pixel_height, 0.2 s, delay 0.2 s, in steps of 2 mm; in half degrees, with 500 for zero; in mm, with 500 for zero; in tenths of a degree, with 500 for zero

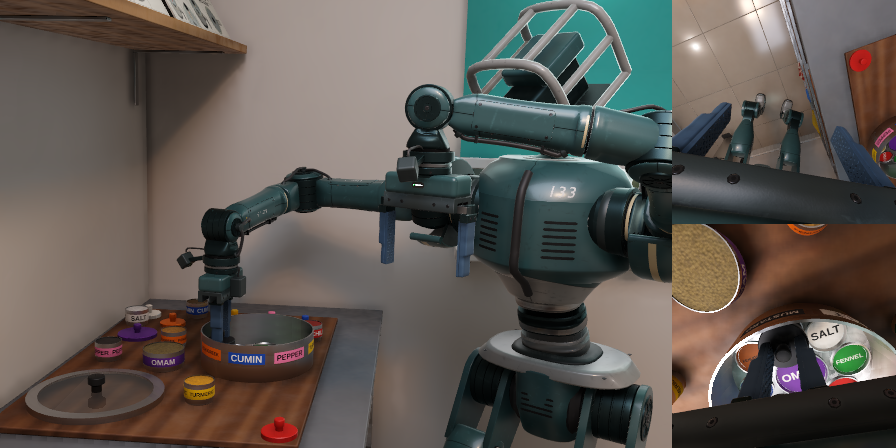R -209 434 1391, -1 100 0, 24 0 97, 24. L 126 208 1018, 0 100 0, -79 0 62, 110. Base. Camera 1361, 0 15 99, 100 -3 0

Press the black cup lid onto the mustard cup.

R217315480501500501499 L423260577 B500500500
